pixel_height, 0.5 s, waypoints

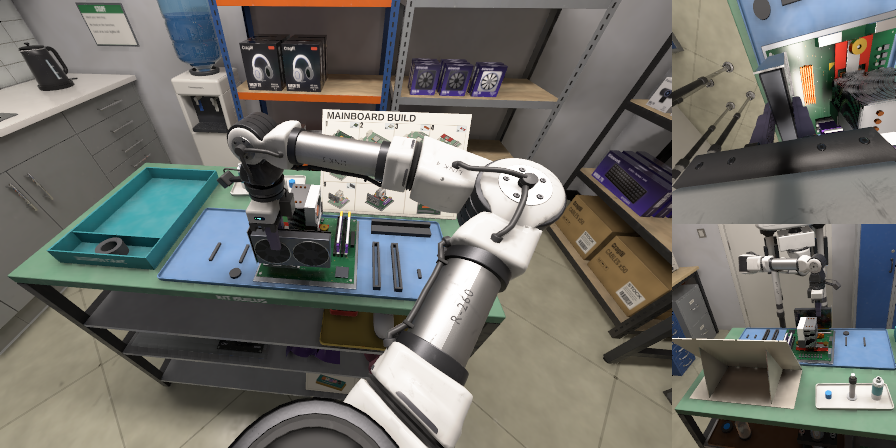R -125 405 390, 1 100 0, 9 0 100, 25. Base. Head -11 43. Camera 539, 0 68 73, 100 0 0

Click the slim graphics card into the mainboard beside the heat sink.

R275240125501500499490 B500500500
